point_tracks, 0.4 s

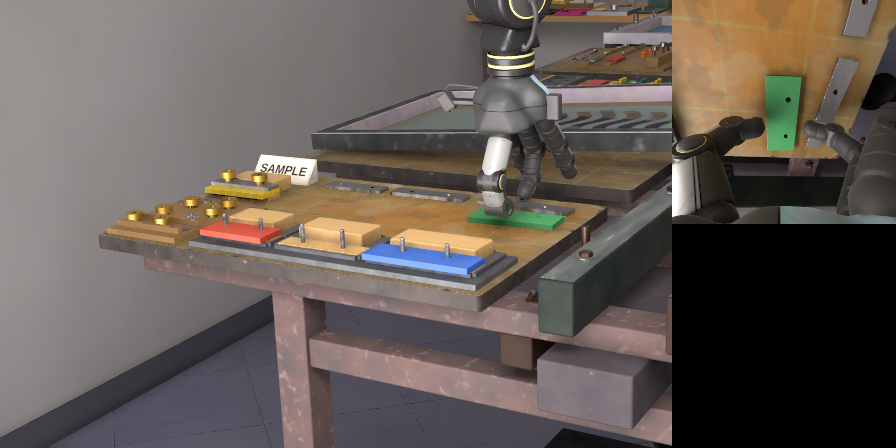R 238 -26 1485, 8 94 33, 51 -32 80, 47, tips 0 -36 158, 30 123 159, 0 34 161, -30 124 157. Base. Camera 431, -6 -96 -28
0: (511.6, 115.2, 1.445)
1: (504.4, 211.1, 1.458)
2: (523.7, 195.6, 1.512)
3: (0.000, -0.036, 0.158)
4: (0.030, 0.123, 0.159)
5: (0.000, 0.034, 0.161)
6: (-0.030, 0.124, 0.157)
base: (0.000, 0.000, 0.000)

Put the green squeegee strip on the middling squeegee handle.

0: (511.4, 118.6, 1.446)
1: (504.4, 214.5, 1.459)
2: (523.5, 198.8, 1.512)
4: (0.030, 0.126, 0.155)
6: (-0.030, 0.125, 0.157)
